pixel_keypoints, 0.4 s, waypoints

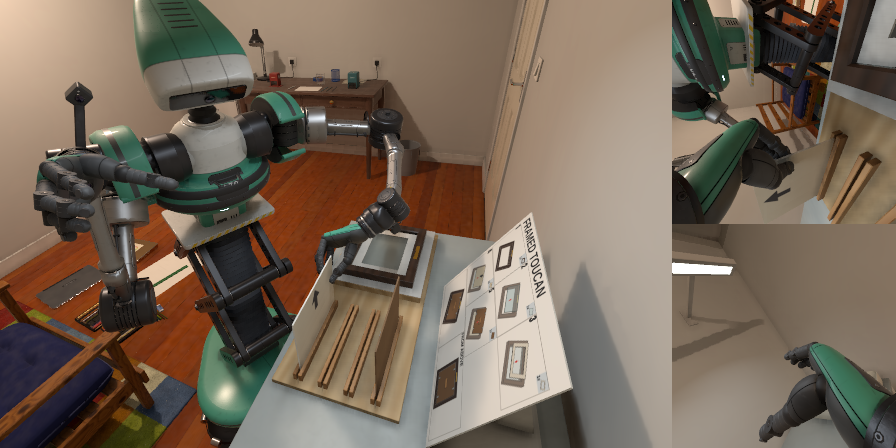R -228 -38 388, 95 23 -20, -25 22 -94, 96, tips 15 -12 123, 21 106 124, 4 106 125, -13 107 122, -28 104 102. L -15 123 814, -31 93 -18, 85 19 -49, 0, tips 16 -40 124, 21 -52 126, 2 -50 124, -13 -48 122, -27 -49 109. Base. Camera 1463, -4 -83 -56

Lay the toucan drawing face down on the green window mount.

R211416500 L509492482t504463479i497526487m503511495r501505497l500500500 B500500500
